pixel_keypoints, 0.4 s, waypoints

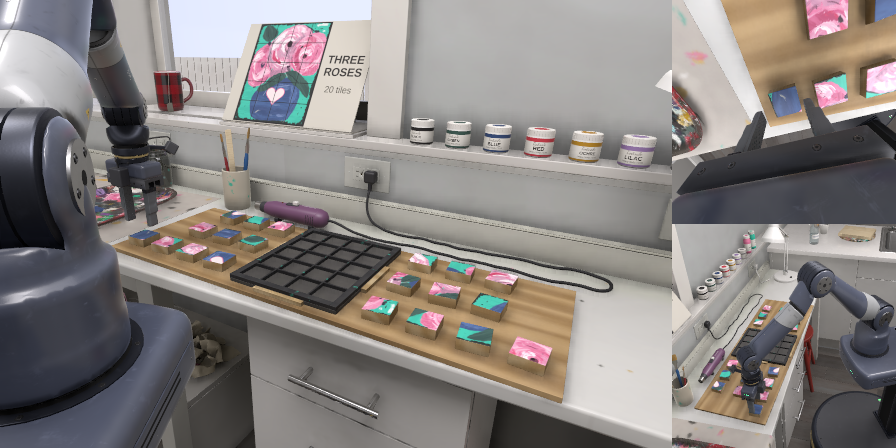R -411 -14 919, -2 93 36, 89 18 -43, 56. Base. Camera 381, 1 -94 -35

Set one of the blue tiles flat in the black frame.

R300430512296507511321516512 B500500500
